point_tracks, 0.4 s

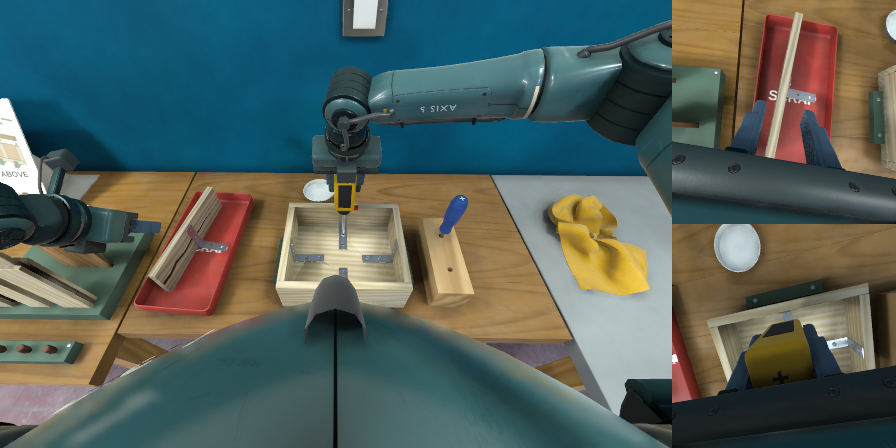R 18 -79 539, 0 39 92, 100 1 -1, 42. L -361 2 495, 8 5 100, 99 14 -9, 39. Base. Head 0 52. Camera 1344, 0 -62 -79
0: (345.8, 144.9, 0.429)
1: (328.5, 184.0, 0.540)
2: (359.1, 184.2, 0.539)
10: (71.8, 220.3, 0.376)
11: (155.2, 226.4, 0.492)
12: (125.9, 222.1, 0.498)
base: (0.000, 0.000, 0.000)
head: (-0.001, 0.908)

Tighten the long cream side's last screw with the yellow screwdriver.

0: (346.3, 149.4, 0.436)
1: (331.5, 187.5, 0.546)
2: (356.8, 187.7, 0.546)
10: (72.5, 219.9, 0.377)
11: (155.6, 226.2, 0.493)
12: (126.3, 221.9, 0.499)
